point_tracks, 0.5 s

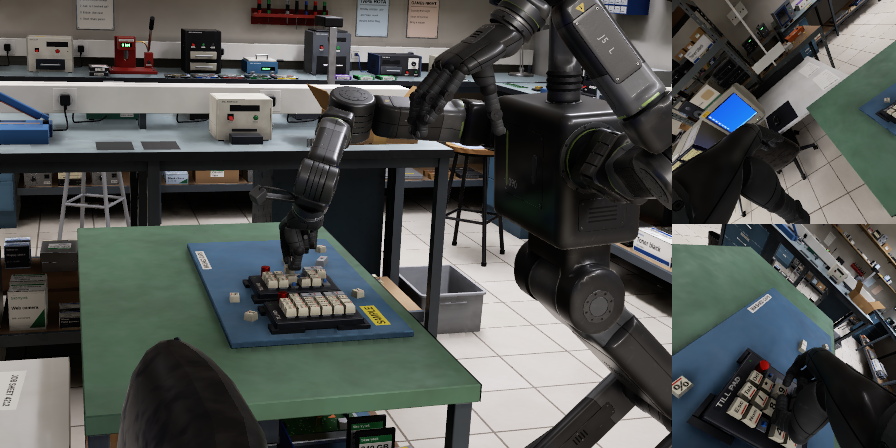R -86 88 1795, -4 97 25, -28 -25 93, 5, tips 18 32 107, 18 60 108, 6 45 63, -10 43 55, -22 42 50. L 160 -128 1229, -4 97 25, 96 -3 27, 96, tips 15 12 123, 21 -106 124, 4 -106 125, -13 -107 122, -28 -104 102. Base. Camera 589, 4 -97 -25
0: (292.1, 207.9, 1.764)
1: (291.8, 270.6, 1.783)
2: (288.8, 266.7, 1.806)
3: (0.018, 0.032, 0.107)
4: (0.018, 0.060, 0.108)
5: (0.006, 0.045, 0.063)
6: (-0.010, 0.043, 0.055)
7: (-0.022, 0.042, 0.050)
10: (463.4, 32.8, 1.199)
11: (497.2, 125.6, 1.245)
12: (415.3, 126.0, 1.213)
13: (0.015, 0.012, 0.123)
14: (0.021, -0.106, 0.124)
15: (0.004, -0.106, 0.125)
16: (-0.013, -0.107, 0.122)
17: (-0.028, -0.104, 0.102)
base: (0.000, 0.000, 0.000)

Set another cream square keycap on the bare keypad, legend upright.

0: (291.9, 211.9, 1.768)
1: (292.2, 275.0, 1.783)
2: (288.0, 270.1, 1.812)
3: (0.018, 0.026, 0.108)
4: (0.017, 0.065, 0.108)
5: (0.006, 0.044, 0.063)
6: (-0.010, 0.042, 0.056)
7: (-0.022, 0.042, 0.051)
10: (463.2, 32.9, 1.199)
11: (497.0, 125.7, 1.245)
12: (415.1, 126.1, 1.213)
